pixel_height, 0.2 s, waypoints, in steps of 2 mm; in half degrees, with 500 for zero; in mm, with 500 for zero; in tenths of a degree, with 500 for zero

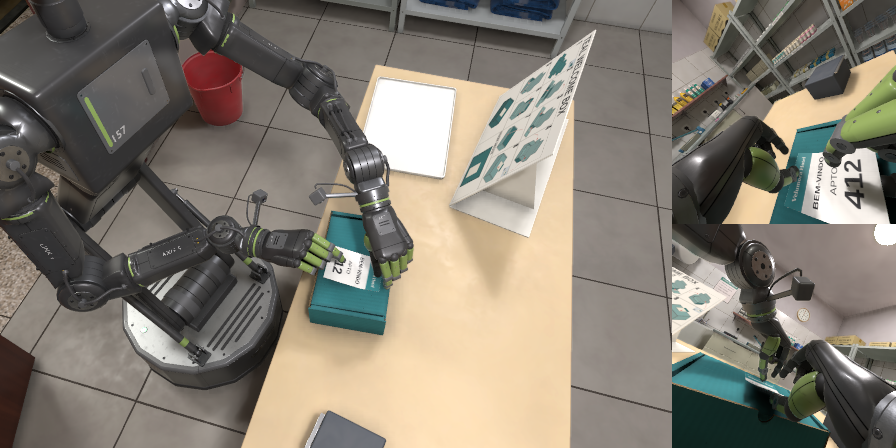R -1 855 481, 82 54 -19, 49 -83 -25, 15, tips 15 24 124, 16 65 125, 7 44 69, -10 41 62, -22 40 56. L 95 865 449, 11 95 -31, -33 32 89, 11, tips 19 -28 125, 16 -65 125, 6 -43 74, -10 -40 66, -22 -39 60. Base. Camera 1759, 0 83 55, 100 0 0

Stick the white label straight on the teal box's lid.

R331259453500500500504t498497499i499501500m500499504r500500502l500500502 L382278440501500500517t495517501i500500500m500500500r500500500l500500500 B500500500
